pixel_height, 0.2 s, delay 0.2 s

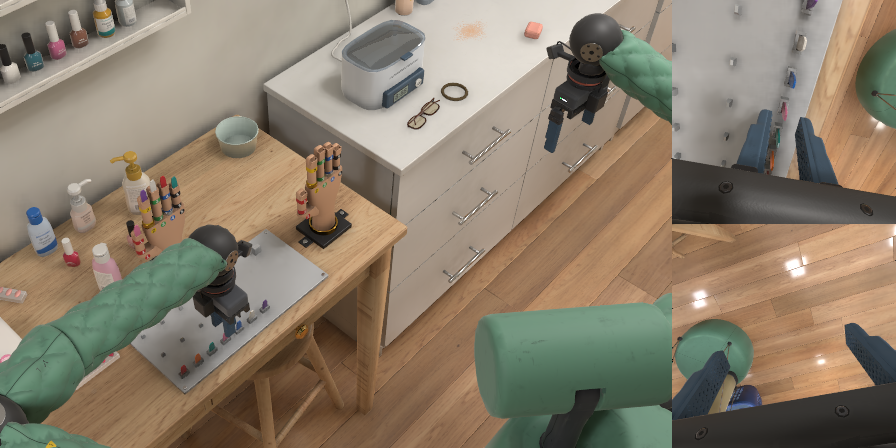R 457 1046 1207, 0 100 0, 73 0 68, 110. L -197 1258 902, 0 100 0, 73 0 -69, 24. Base. Camera 1313, 1 74 68, 100 -1 0

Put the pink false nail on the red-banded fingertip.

R569130267500500500500 L223328041500499500491 B500500500
